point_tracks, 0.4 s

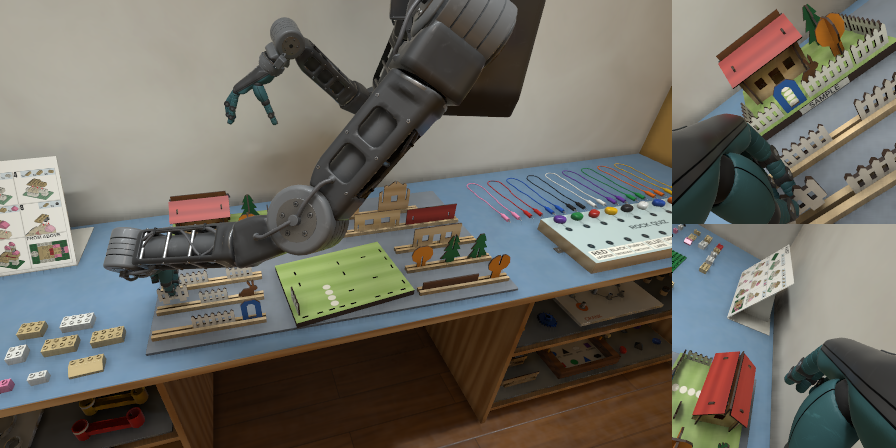R -221 -274 1014, 0 82 57, -100 -5 7, 96, tips 15 -12 123, 21 106 124, 4 106 125, -13 107 122. L -377 150 882, 0 82 57, 23 55 -80, 0, tips 16 -41 123, 22 -56 125, 3 -55 123, -10 -40 67. Base. Camera 705, 0 -82 -57
0: (245.4, 71.2, 0.946)
1: (272.9, 119.6, 1.010)
2: (229.8, 118.2, 1.018)
3: (0.015, -0.012, 0.123)
4: (0.021, 0.106, 0.124)
5: (0.004, 0.106, 0.125)
6: (-0.013, 0.107, 0.122)
10: (157.0, 247.1, 0.814)
11: (170.1, 291.5, 0.874)
12: (171.1, 285.5, 0.890)
13: (0.016, -0.041, 0.123)
14: (0.022, -0.056, 0.125)
15: (0.003, -0.055, 0.123)
16: (-0.010, -0.040, 0.067)
base: (0.000, 0.000, 0.000)

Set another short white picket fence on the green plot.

0: (245.4, 71.3, 0.946)
1: (273.0, 119.7, 1.010)
2: (229.9, 118.2, 1.018)
10: (181.7, 227.7, 0.779)
11: (193.8, 275.4, 0.839)
12: (194.2, 269.5, 0.855)
13: (0.015, -0.050, 0.121)
14: (0.020, -0.048, 0.123)
15: (0.005, -0.048, 0.122)
16: (-0.010, -0.040, 0.066)
